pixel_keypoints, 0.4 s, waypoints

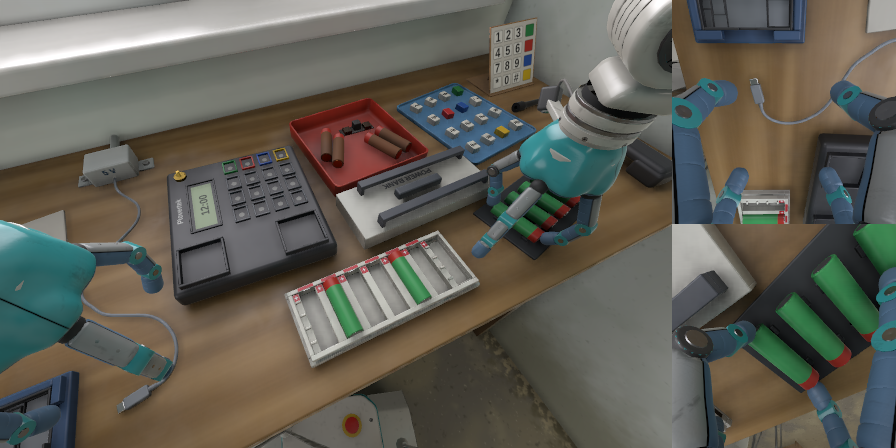R 231 -9 364, 0 60 80, 61 64 -47, 59, tips 0 -36 123, 84 0 118, 0 36 123, -85 0 117. L -182 91 228, -1 60 80, -94 -29 20, 91, tips 0 52 123, 52 0 123, 0 -52 123, -52 0 123. Base. Head -7 53. Camera 312, 0 -60 -80

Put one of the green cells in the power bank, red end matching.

R770314370669435406716491407t500510498i494500503m500486497r507500504 L119566498213635503327716497t500501500i500500500m500500500r500500500 B500500500
